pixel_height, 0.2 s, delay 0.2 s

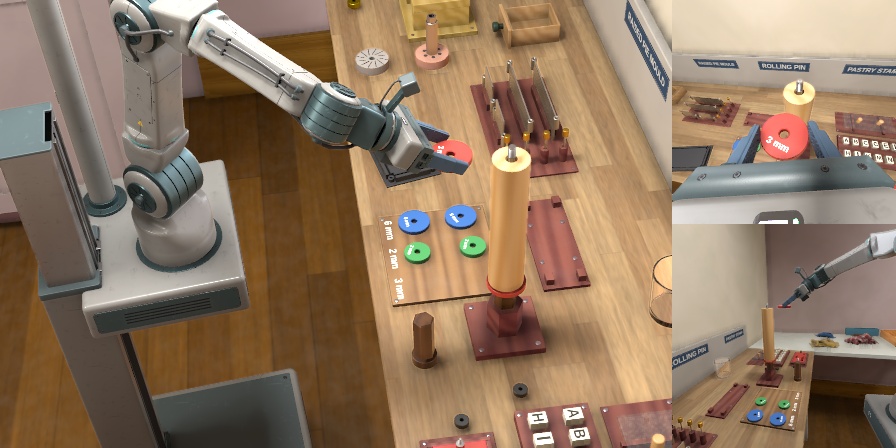R 89 1092 1255, 76 60 25, 31 1 -95, 65. Base. Camera 1520, -5 70 71, 100 8 0

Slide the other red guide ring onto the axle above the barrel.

R473141458500510500490 B500500500
